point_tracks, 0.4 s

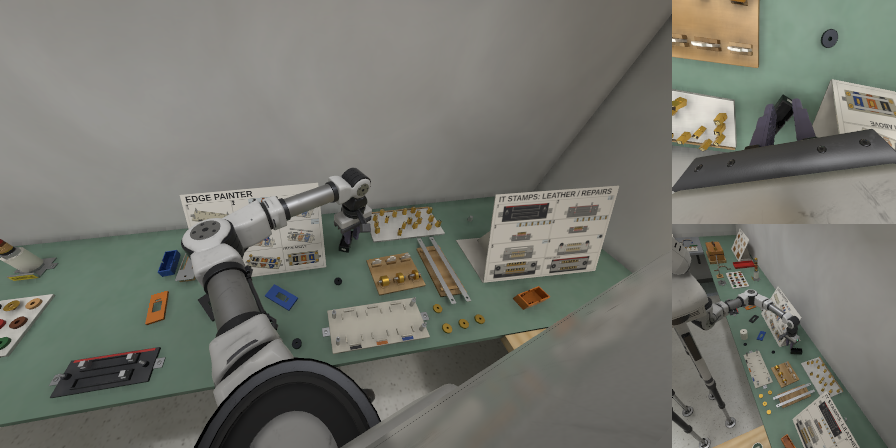R 53 47 756, 1 69 72, -84 39 -37, 24. Base. Head -24 46. Camera 688, 0 -70 -71
0: (352.4, 210.7, 0.670)
1: (355.9, 234.2, 0.764)
2: (345.3, 239.5, 0.748)
base: (0.000, 0.000, 0.000)
head: (-0.421, 0.799)

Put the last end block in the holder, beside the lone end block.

0: (352.8, 211.0, 0.673)
1: (356.2, 234.4, 0.767)
2: (345.6, 239.7, 0.751)
base: (0.040, -0.049, -0.088)
